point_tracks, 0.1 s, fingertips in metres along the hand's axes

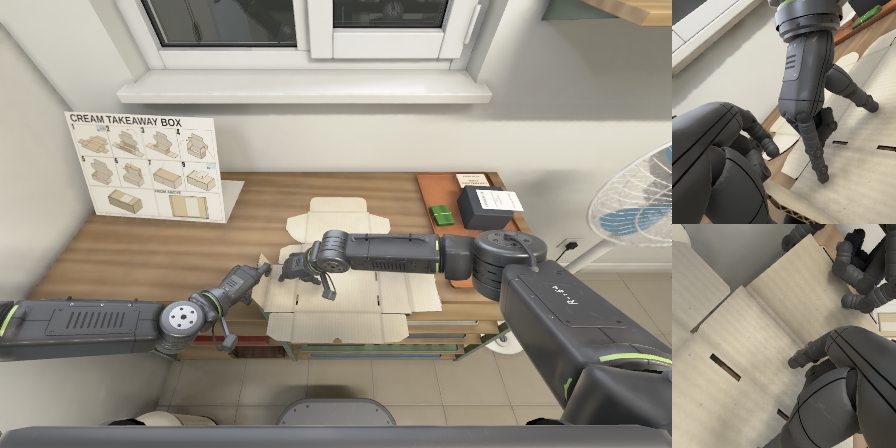R -96 148 678, 1 50 87, -100 -7 5, 61, tips 12 -11 103, 13 89 104, 5 36 62, -8 34 56, -18 33 50. L -174 145 620, 21 28 94, -47 87 -15, 30, tips 9 -10 92, 13 -66 91, 5 -37 64, -9 -34 55, -18 -33 50. Base. Head 0 52. Camera 1404, 0 -62 -78
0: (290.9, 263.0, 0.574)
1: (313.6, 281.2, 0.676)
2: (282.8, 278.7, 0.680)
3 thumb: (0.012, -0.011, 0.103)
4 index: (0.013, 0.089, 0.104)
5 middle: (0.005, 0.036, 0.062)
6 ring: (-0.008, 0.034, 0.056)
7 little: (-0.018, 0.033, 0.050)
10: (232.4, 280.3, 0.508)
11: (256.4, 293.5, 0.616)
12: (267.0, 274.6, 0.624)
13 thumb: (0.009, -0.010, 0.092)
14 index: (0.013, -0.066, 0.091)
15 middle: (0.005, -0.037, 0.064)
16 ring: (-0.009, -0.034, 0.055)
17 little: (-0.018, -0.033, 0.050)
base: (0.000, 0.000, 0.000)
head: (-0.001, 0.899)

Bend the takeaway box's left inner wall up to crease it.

0: (291.0, 263.8, 0.577)
1: (311.0, 281.7, 0.679)
2: (285.9, 279.7, 0.683)
3 thumb: (0.015, -0.006, 0.105)
4 index: (0.013, 0.087, 0.105)
10: (233.2, 279.6, 0.508)
11: (258.9, 290.0, 0.618)
12: (266.3, 276.8, 0.623)
13 thumb: (0.015, -0.014, 0.090)
15 middle: (0.005, -0.036, 0.062)
17 little: (-0.017, -0.033, 0.050)
